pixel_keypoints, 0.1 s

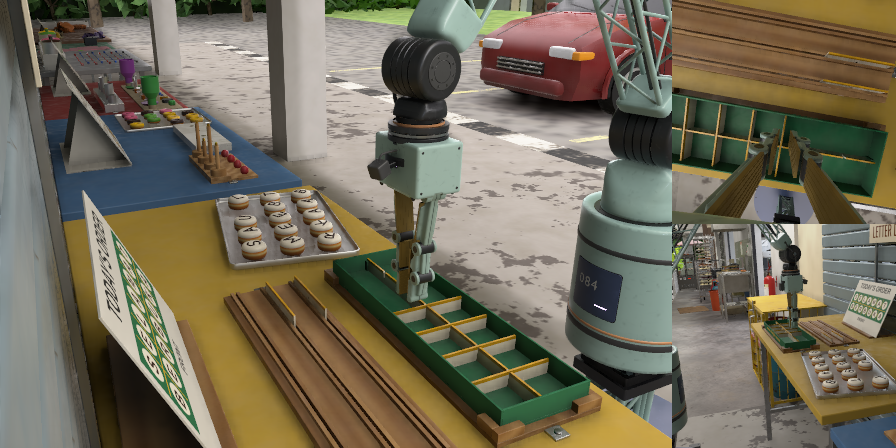R 122 95 1021, 0 93 36, -46 -31 83, 20. Camera 532, -1 -93 -36

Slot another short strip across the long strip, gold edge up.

R569473500574583501559571498
